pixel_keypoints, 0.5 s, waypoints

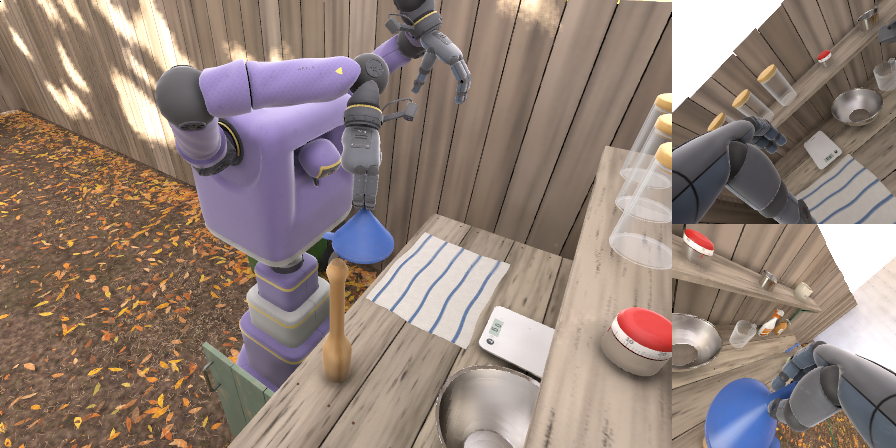R 50 -43 624, -2 82 57, -16 56 -82, 9, tips 17 27 106, 26 51 107, 7 51 107. L 219 -284 785, 0 81 58, -81 -34 47, 83, tips 17 11 104, 26 -92 107, 7 -92 107. Camera 1685, 0 -81 -58

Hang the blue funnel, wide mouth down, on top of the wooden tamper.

R503373482502471478501479490t501507498i500495498m500497499 L611208499
